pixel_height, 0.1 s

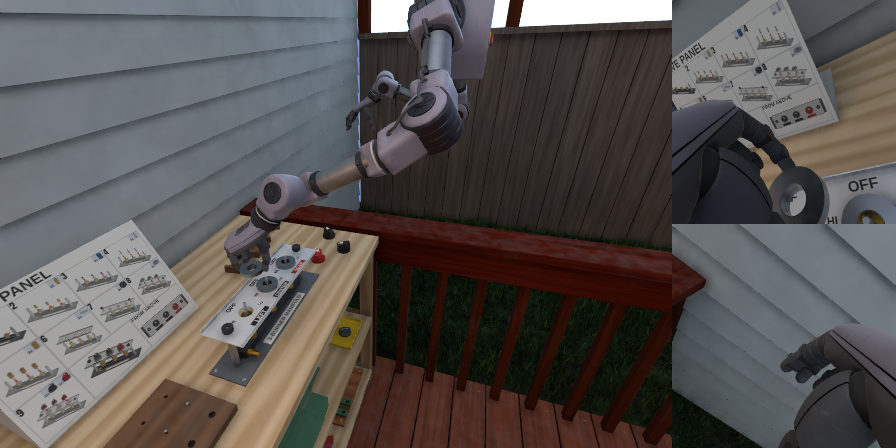R 94 400 1588, 0 100 0, -93 0 36, 96, tips 15 -12 123, 26 105 124, 5 106 125, -16 106 122, -40 102 103. L -228 487 671, 0 100 0, 100 0 2, 34, tips 15 -10 124, 23 -74 126, 5 -45 63, -12 -43 55, -28 -40 51. Base. Camera 686, -2 49 87, 100 4 0

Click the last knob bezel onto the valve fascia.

R360127285500500500500t500500500 L240280196500481500485t501489499i499512498m500500500r500501501l500501501 B500500500
